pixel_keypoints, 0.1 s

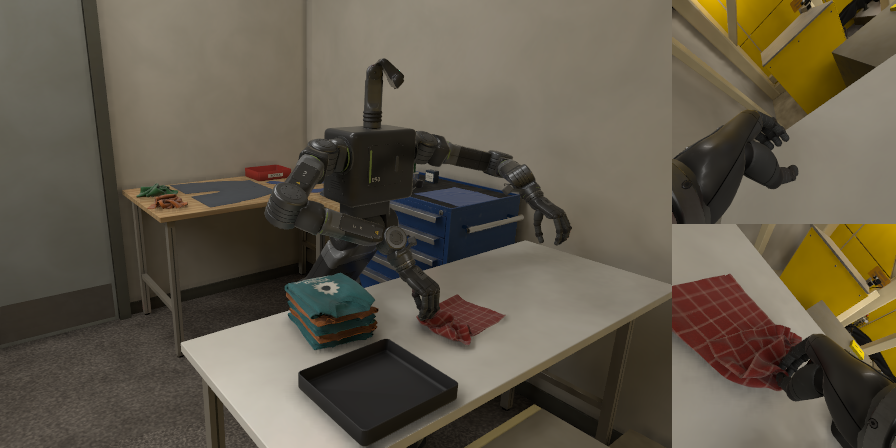R 244 246 1394, -1 96 29, 83 17 -53, 0, tips 16 46 121, 20 60 125, 4 56 124, -13 53 122, -28 55 109. L 673 50 1585, 9 98 16, -59 -7 81, 39, tips 14 -20 125, 21 -74 125, 4 -74 125, -12 -74 121, -28 -77 109. Base. Camera 1482, 2 -96 -29

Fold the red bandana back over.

R589571500t501509496i500488496m500497498r500500500 L710467499701522501721525496t500500500i500499500m500499500r500499500l500500500 B500500500
